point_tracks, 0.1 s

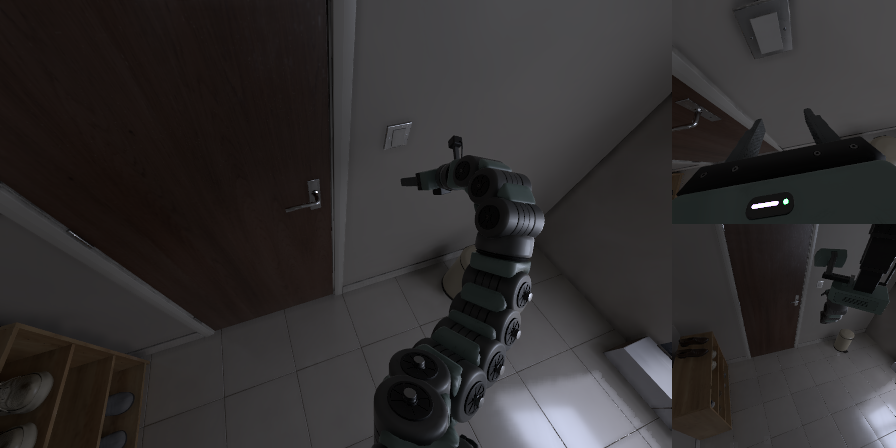R 247 -138 777, -22 -13 97, 95 -25 19, 68. Base. Head -65 53. Camera 1674, 0 -61 -80
0: (439.1, 176.0, 0.661)
1: (402.1, 181.3, 0.768)
2: (427.3, 175.1, 0.785)
base: (0.000, 0.000, 0.000)
head: (-1.129, 0.919)

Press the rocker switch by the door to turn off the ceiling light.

0: (438.6, 175.9, 0.661)
1: (395.8, 182.9, 0.765)
2: (432.5, 174.0, 0.789)
head: (-1.128, 0.922)
